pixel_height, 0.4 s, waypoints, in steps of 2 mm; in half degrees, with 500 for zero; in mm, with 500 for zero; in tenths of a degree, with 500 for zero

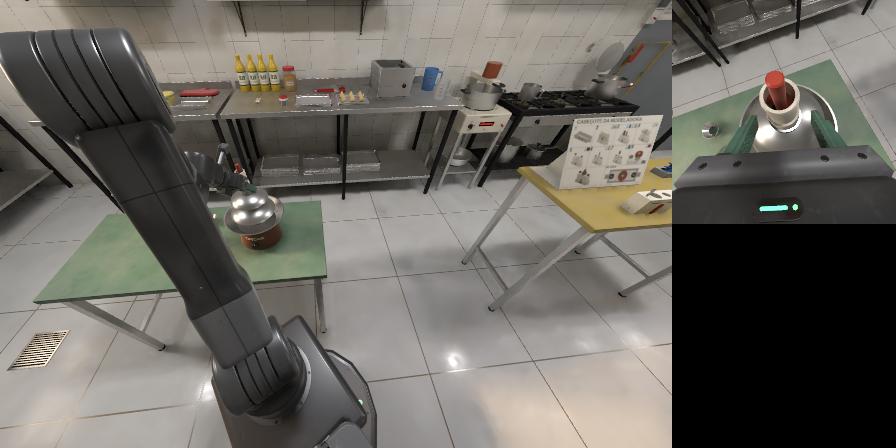R -332 490 645, 13 77 63, 98 0 -20, 72. Base. Camera 1484, 0 72 69, 100 0 0

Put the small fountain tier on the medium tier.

R213200491489490500500 B500500500
